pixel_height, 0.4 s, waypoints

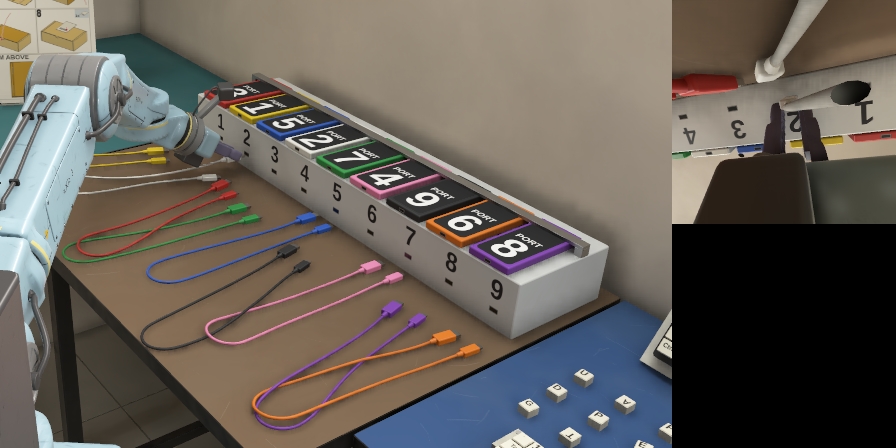R -137 640 1428, 68 53 51, -61 1 80, 14. Base. Camera 679, 3 47 88, 100 -6 0

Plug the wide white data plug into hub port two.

R239151039500500500486 B500500500
